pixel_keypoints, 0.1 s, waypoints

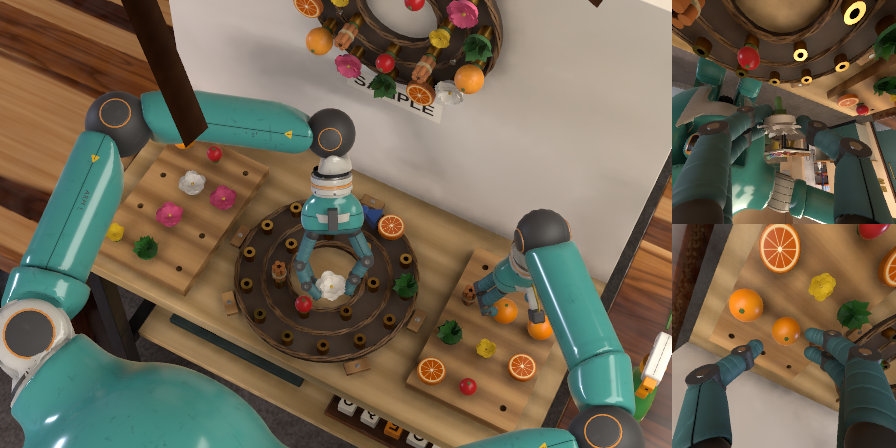R 267 115 1710, -4 42 90, -98 17 -12, 46, tips 0 -32 145, 12 31 147, -12 30 146. L -3 93 1671, 2 95 32, 100 -3 2, 28, tips 0 21 145, 12 -21 147, -12 -26 147. Base. Camera 2428, 2 -51 -86

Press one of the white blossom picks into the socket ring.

R688565500692606500654616500t500501500i500500500m500499500 L517491509530610493508611495t500497499i500502500m500503500 B500500500
